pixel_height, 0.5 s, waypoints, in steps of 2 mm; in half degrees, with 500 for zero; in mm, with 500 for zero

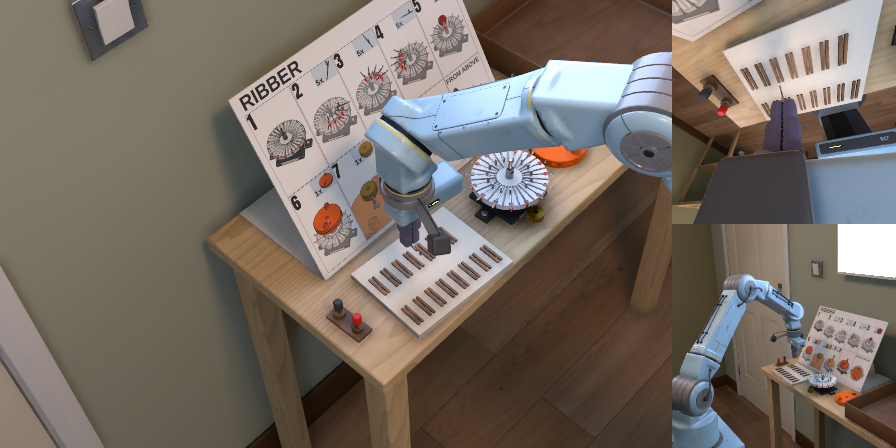R 14 1036 839, 0 100 0, 82 0 57, 0. Camera 1887, -6 77 64, 100 8 0

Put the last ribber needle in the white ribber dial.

R490190425500521499499
